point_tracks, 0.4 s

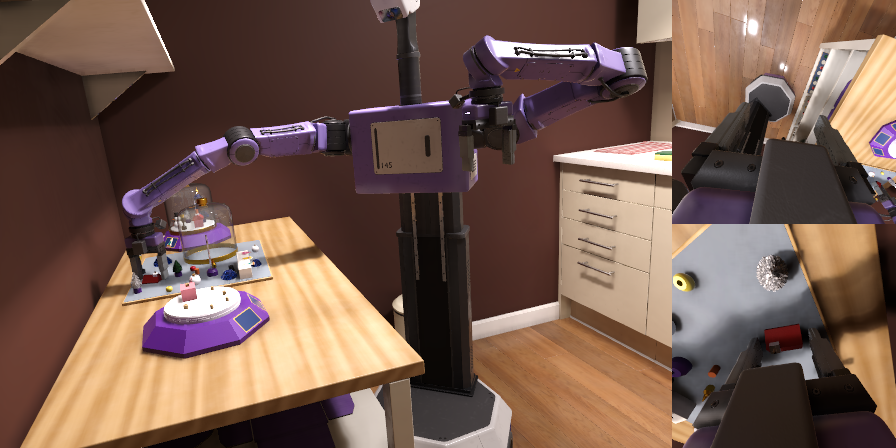R -538 150 1394, 10 96 24, -99 8 9, 68. L 327 -133 1025, 10 96 24, -93 18 -32, 94. Base. Camera 459, -10 -96 -24
0: (142.6, 235.0, 1.365)
1: (165.3, 273.3, 1.390)
2: (136.5, 275.4, 1.398)
10: (486.1, 103.6, 0.995)
11: (465.0, 164.6, 1.006)
12: (509.1, 157.3, 1.043)
base: (0.000, 0.000, 0.000)

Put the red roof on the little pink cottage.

0: (142.9, 236.1, 1.366)
1: (165.4, 274.3, 1.391)
2: (136.7, 276.4, 1.399)
10: (486.3, 103.6, 0.995)
11: (465.3, 164.7, 1.006)
12: (509.4, 157.4, 1.042)
